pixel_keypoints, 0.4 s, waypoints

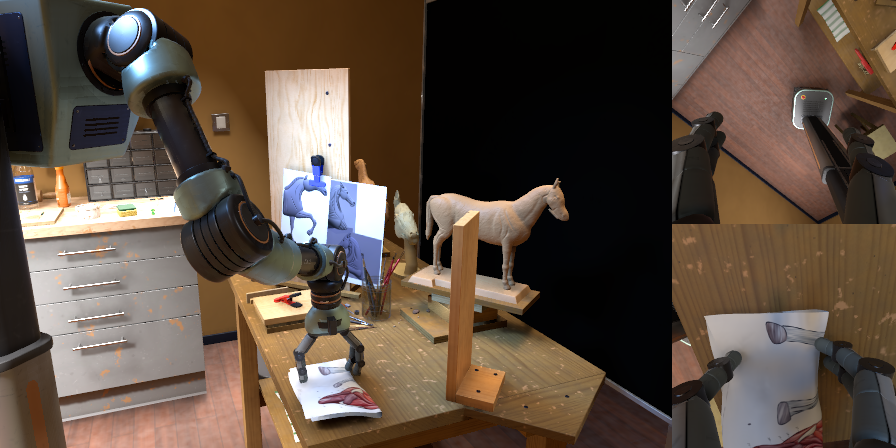R -11 298 1059, 5 96 27, 96 -12 25, 86, tips 0 -56 145, 12 41 147, -12 52 147. L -687 -264 1266, 1 97 25, 90 10 -42, 126, tips 0 75 145, 12 -74 147, -12 -74 147. Camera 1353, -1 -97 -25

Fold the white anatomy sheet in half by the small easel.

R489642499458733495527711503t500482496i500544490m500501500 L212260500240337500200336500
